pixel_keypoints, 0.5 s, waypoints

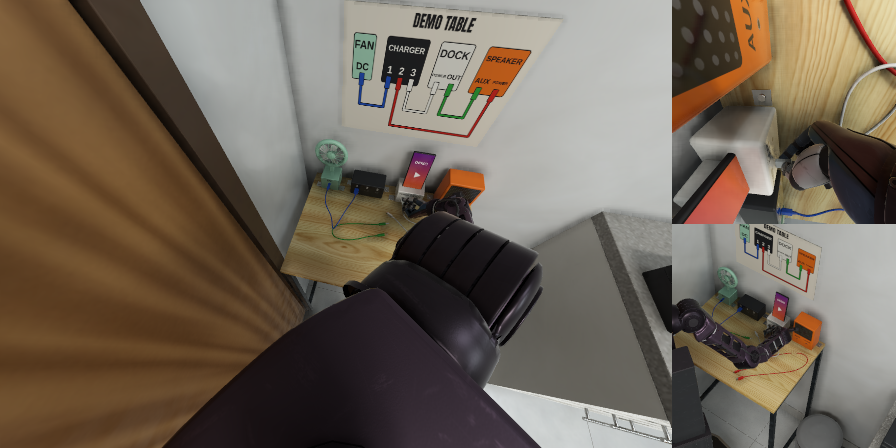R 253 -95 817, -58 -65 49, -10 65 75, 0, tips 7 46 98, 12 57 107, 6 38 52, -8 36 47, -18 35 43. Base. Head -42 60. Camera 1559, 0 -50 -87

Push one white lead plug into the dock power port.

R593495511569460508566466509t500498500i500502500m500499500r500500500l500500500 B500500500 E501500
